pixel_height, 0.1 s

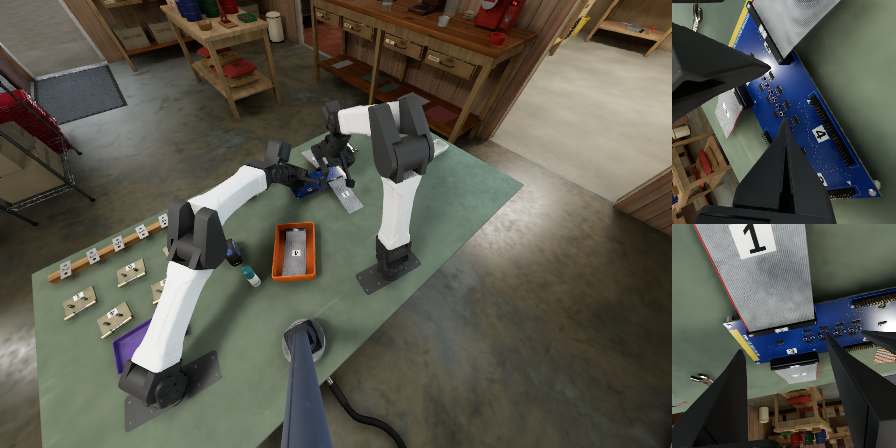R -3 578 619, -21 91 36, -86 0 -50, 75. L -88 593 596, 31 71 64, -30 71 -64, 0. Camera 634, 0 83 56, 100 0 0

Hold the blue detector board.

R334173055500499500499 L312180039500499501500
